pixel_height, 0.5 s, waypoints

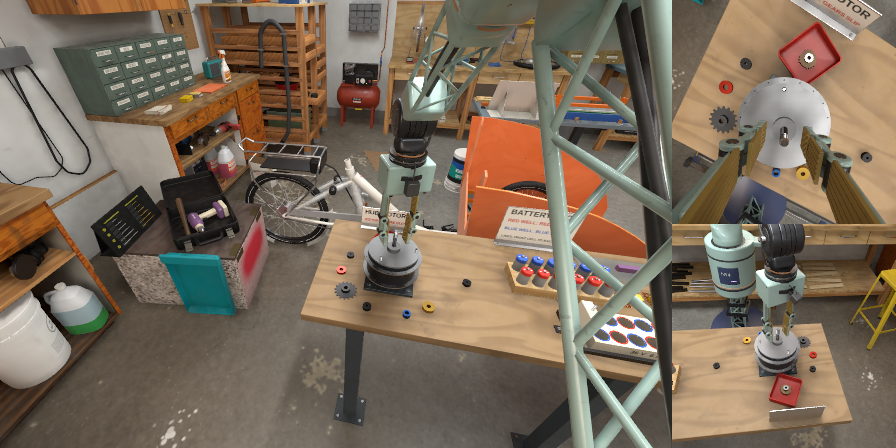R 174 558 682, 0 100 0, 98 0 17, 55. Base. Camera 732, 0 60 80, 100 0 0

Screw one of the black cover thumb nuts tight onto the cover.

R392212245500500500487 B500500500
